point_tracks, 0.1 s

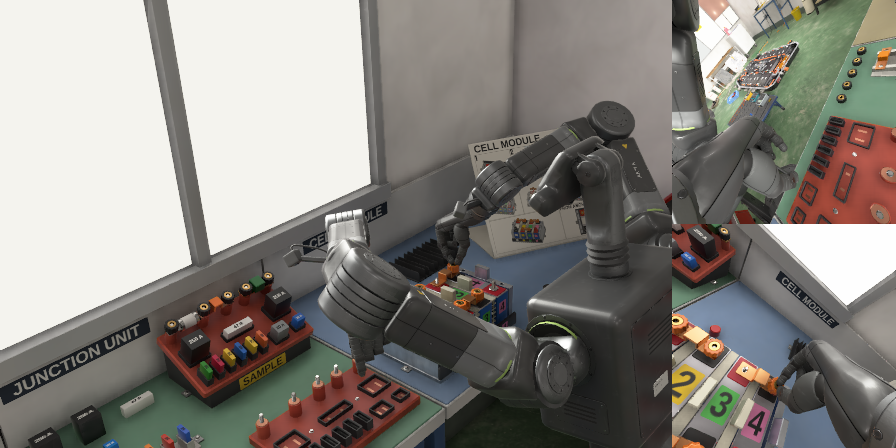R 256 78 1556, 9 91 40, -69 -23 68, 0, tips 10 38 123, 18 51 122, 6 44 64, -10 41 57, -22 41 52. L 39 233 1219, 8 91 41, -17 -40 90, 20, tips 15 -22 124, 15 -71 126, 7 -43 74, -10 -40 66, -22 -39 59. Base. Camera 1724, -8 -91 -41
0: (451.5, 208.0, 1.508)
1: (456.3, 259.9, 1.549)
2: (448.9, 257.5, 1.563)
3: (0.010, 0.038, 0.123)
4: (0.018, 0.051, 0.122)
5: (0.006, 0.044, 0.064)
6: (-0.010, 0.041, 0.057)
7: (-0.022, 0.041, 0.052)
10: (352.8, 298.8, 1.169)
11: (355.4, 353.0, 1.237)
12: (360.0, 366.4, 1.201)
13: (0.015, -0.022, 0.124)
14: (0.015, -0.071, 0.126)
15: (0.007, -0.043, 0.074)
16: (-0.010, -0.040, 0.066)
17: (-0.022, -0.039, 0.059)
base: (0.000, 0.000, 0.000)

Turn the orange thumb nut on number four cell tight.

0: (451.0, 209.9, 1.508)
1: (453.7, 262.3, 1.548)
2: (450.2, 258.3, 1.566)
3: (0.016, 0.048, 0.120)
4: (0.018, 0.048, 0.121)
5: (0.006, 0.045, 0.063)
6: (-0.010, 0.042, 0.057)
7: (-0.022, 0.042, 0.051)
10: (352.2, 299.2, 1.169)
11: (355.0, 353.3, 1.237)
12: (359.6, 366.7, 1.200)
14: (0.015, -0.072, 0.126)
17: (-0.021, -0.039, 0.059)
